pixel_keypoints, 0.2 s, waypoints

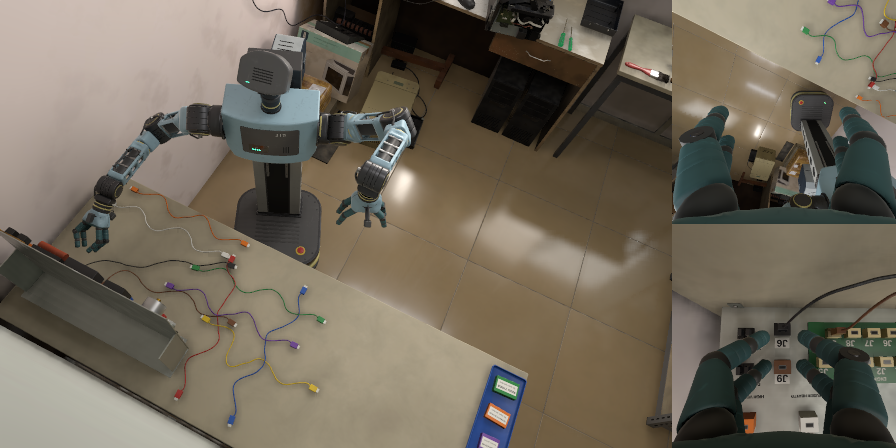R -863 77 1716, -39 92 7, 91 39 -11, 28, tips 19 -22 131, 19 22 131, -19 22 131, -19 -22 131. L 76 -20 1450, -8 46 89, -100 -6 -6, 112, tips 19 66 131, 19 -66 131, -19 -66 131, -19 66 131. Base. Camera 1730, 8 -46 -89

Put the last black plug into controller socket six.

R264484500245526500259537500t500500500i500499499m500499500r500500500 L530458500502487500547491500 B500500500
